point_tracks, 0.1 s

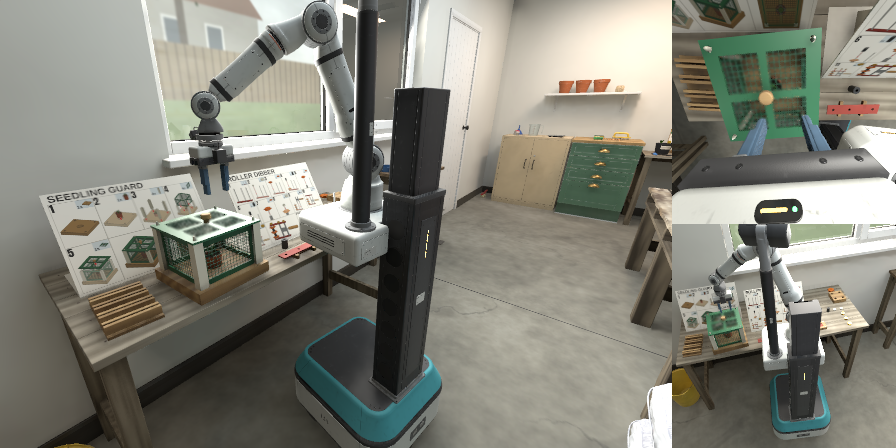R -346 -103 893, -1 94 35, 58 -28 77, 50. Base. Camera 1209, 0 -94 -35
0: (210.1, 144.9, 0.852)
1: (204.7, 189.7, 0.866)
2: (225.9, 185.1, 0.920)
base: (0.000, 0.000, 0.000)

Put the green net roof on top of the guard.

done
